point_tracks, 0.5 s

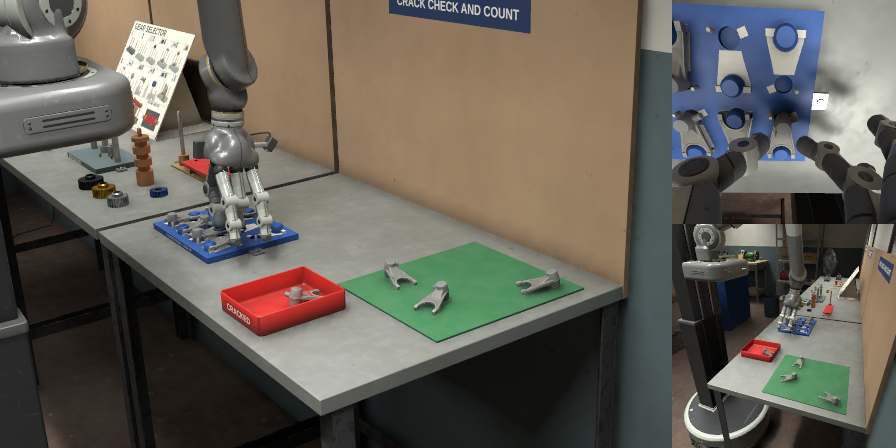R -202 -7 1783, -4 97 25, 53 24 -81, 28, tips 0 -28 176, 30 97 175, 0 24 178, -30 97 175. Base. Camera 652, -5 -94 -34
0: (226.3, 155.4, 1.753)
1: (219.9, 216.4, 1.803)
2: (231.4, 222.5, 1.764)
3: (0.000, -0.028, 0.176)
4: (0.030, 0.097, 0.175)
5: (0.000, 0.024, 0.178)
6: (-0.030, 0.097, 0.175)
base: (0.000, 0.000, 0.000)

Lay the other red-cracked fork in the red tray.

0: (250.0, 146.9, 1.710)
1: (244.0, 210.3, 1.759)
2: (263.0, 214.6, 1.726)
4: (0.030, 0.123, 0.159)
5: (0.000, 0.026, 0.178)
6: (-0.030, 0.124, 0.157)
